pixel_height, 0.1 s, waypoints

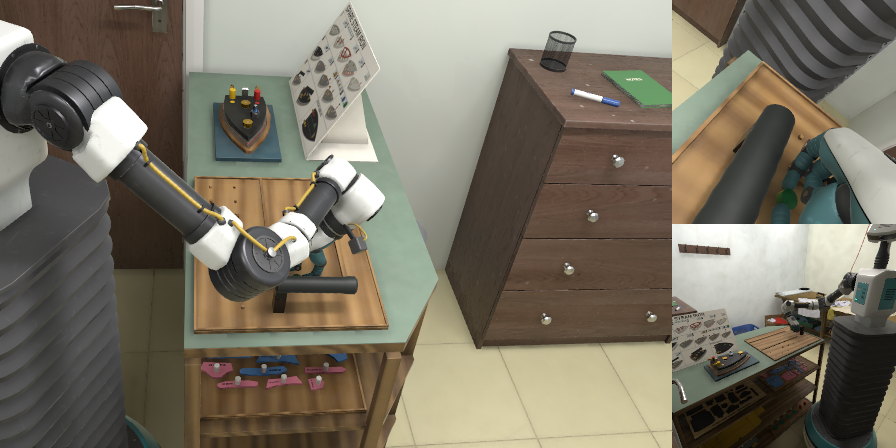R 46 949 1019, 0 100 0, -99 0 -15, 6, tips 18 32 106, 18 60 108, 6 44 66, -10 42 59, -21 41 53. Base. Camera 979, 8 61 79, 99 -13 0

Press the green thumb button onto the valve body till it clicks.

R299256096501501499498t500501499i500497498m500500500r500500500l500500500 B500500500
